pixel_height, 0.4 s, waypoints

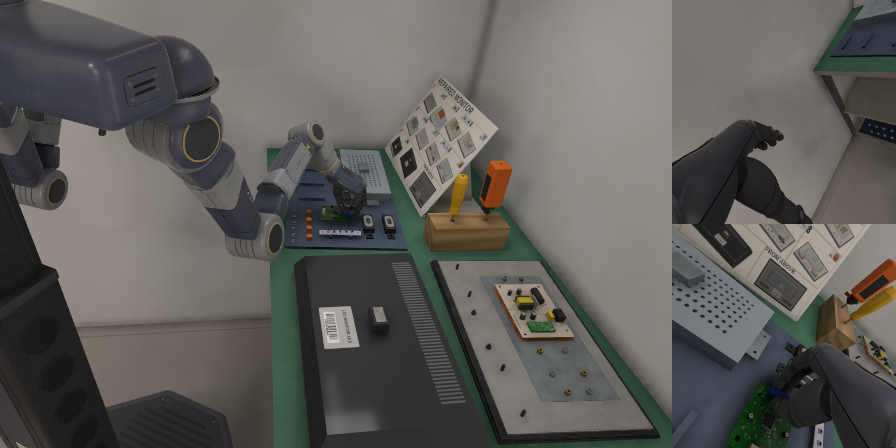R 76 654 1006, 0 100 0, 100 0 6, 7, tips 15 36 124, 23 59 125, 6 58 125, -10 40 60, -21 40 55. L -507 487 1082, 0 100 0, -38 0 -93, 96, tips 15 12 123, 21 -106 124, 4 -106 125, -13 -107 122, -28 -104 102. Base. Camera 689, 4 57 82, 100 -7 0

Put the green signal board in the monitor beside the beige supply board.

R350202059500500500493t502521492i499491497m499489495r500501497l500501498 L120122202 B500500500
